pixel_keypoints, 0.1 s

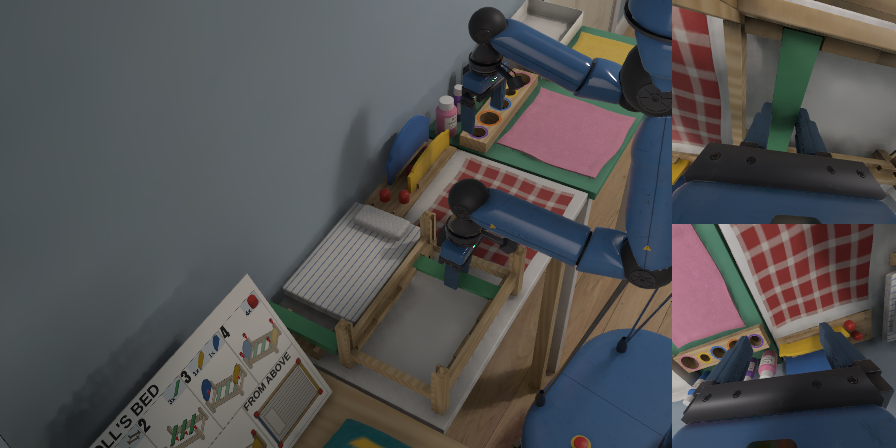R 320 -238 1748, 9 69 72, -68 57 -46, 94. L 243 102 1608, 2 66 75, -54 64 -55, 35. Base. Camera 1312, -9 -69 -72

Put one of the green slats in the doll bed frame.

R647269500 L625517500610593497627555504 B500500500
